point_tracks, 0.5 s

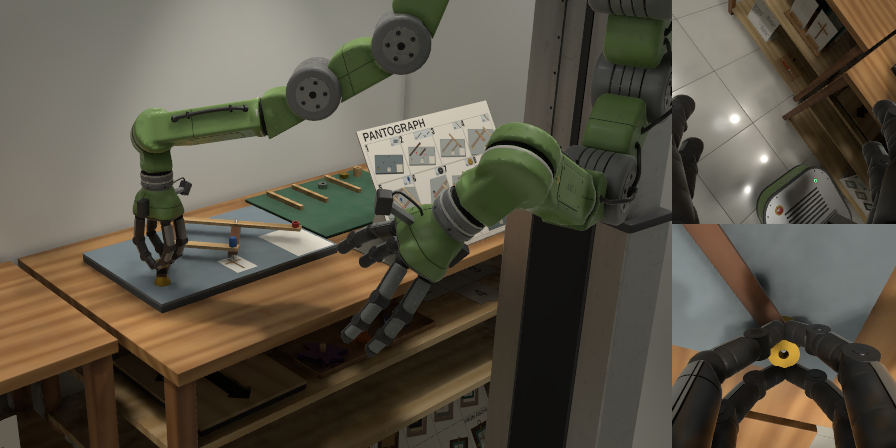R -334 67 1774, -2 93 37, 87 20 -44, 0, tips 19 -5 147, 18 6 147, -18 6 147, -18 -6 146. L 29 84 1116, -67 58 47, -3 -65 76, 126, tips 18 74 147, 18 -74 147, -18 -74 147, -18 74 147. Base. Camera 809, 2 -93 -38
0: (157.3, 199.5, 1.729)
1: (156.4, 257.2, 1.779)
2: (164.6, 259.4, 1.770)
3: (0.019, -0.005, 0.147)
4: (0.018, 0.006, 0.147)
5: (-0.018, 0.006, 0.147)
6: (-0.018, -0.006, 0.146)
10: (430.3, 235.4, 1.060)
11: (356.3, 252.0, 1.172)
12: (362.2, 337.7, 1.060)
13: (0.018, 0.074, 0.147)
14: (0.018, -0.074, 0.147)
15: (-0.018, -0.074, 0.147)
16: (-0.018, 0.074, 0.147)
base: (0.000, 0.000, 0.000)

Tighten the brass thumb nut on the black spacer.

0: (157.2, 199.4, 1.729)
1: (161.2, 256.0, 1.783)
2: (159.2, 260.3, 1.765)
3: (0.019, 0.022, 0.131)
4: (0.018, -0.029, 0.123)
5: (-0.018, -0.029, 0.123)
6: (-0.018, 0.028, 0.123)
